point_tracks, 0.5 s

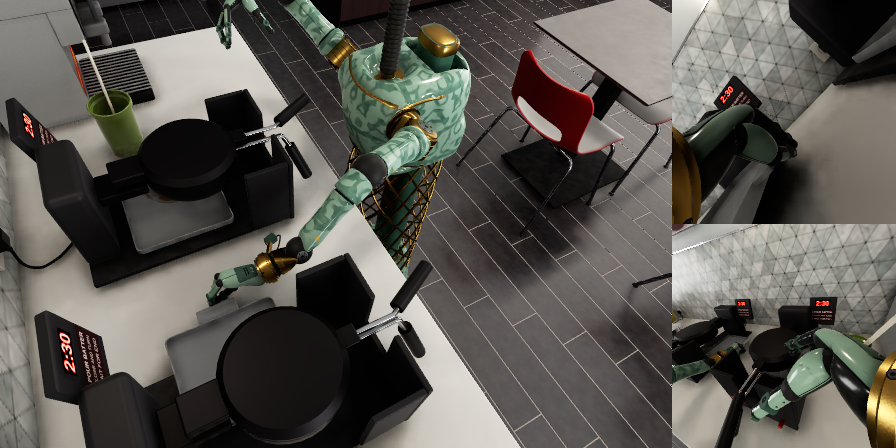R -189 -410 943, 38 92 12, -86 40 -31, 81, tips 13 -10 103, 18 89 104, 3 90 105. L -248 155 888, -59 68 44, 66 9 74, 0, tips 12 -34 104, 18 -41 105, 4 -41 105. Camera 856, 6 -59 -81
0: (225.5, -19.4, 0.929)
1: (269.2, 28.8, 0.959)
2: (226.4, 40.9, 0.928)
3: (0.013, -0.010, 0.103)
4: (0.018, 0.089, 0.104)
5: (0.003, 0.090, 0.105)
10: (242.9, 261.0, 0.835)
11: (218.2, 298.3, 0.896)
12: (209.7, 298.7, 0.881)
13: (0.012, -0.034, 0.104)
14: (0.018, -0.041, 0.105)
15: (0.004, -0.041, 0.105)

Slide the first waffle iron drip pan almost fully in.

0: (225.6, -19.2, 0.929)
1: (269.3, 29.0, 0.958)
2: (226.5, 41.2, 0.927)
10: (250.8, 273.7, 0.824)
11: (224.5, 313.9, 0.877)
12: (216.5, 315.1, 0.861)
13: (0.013, -0.037, 0.103)
14: (0.018, -0.039, 0.104)
15: (0.004, -0.040, 0.105)
